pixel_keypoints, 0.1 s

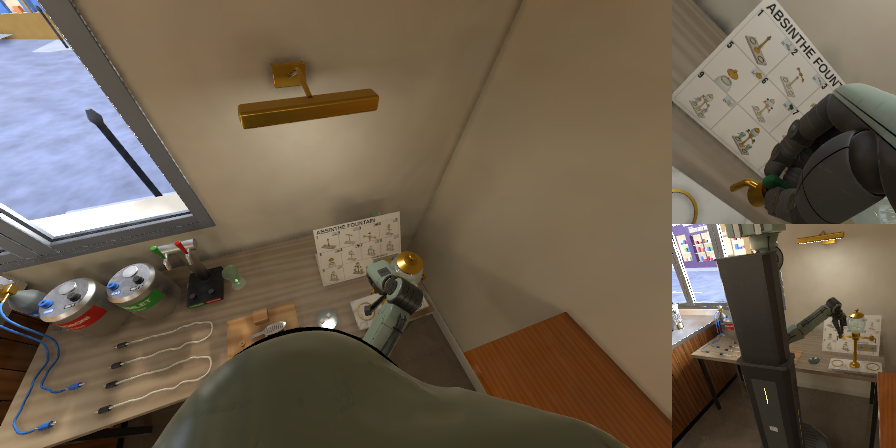R 151 226 820, 15 57 81, -30 -75 59, 7, tips 19 42 148, 31 67 150, 8 68 149, -13 52 67. Base. Head -18 50. Camera 1042, 0 -64 -77

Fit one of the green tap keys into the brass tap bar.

R540571500543597496538583504t501494501i500506500m500506501r500499503 B500500500 E500500
